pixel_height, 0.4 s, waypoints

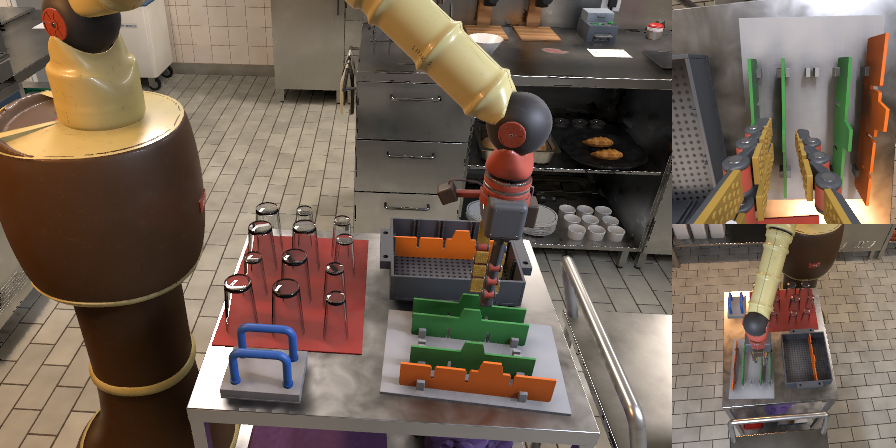R 238 581 718, -1 100 1, -12 1 -99, 22. Base. Camera 699, 0 54 84, 100 0 0

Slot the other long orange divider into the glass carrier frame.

R499338118499504500500 B500500500
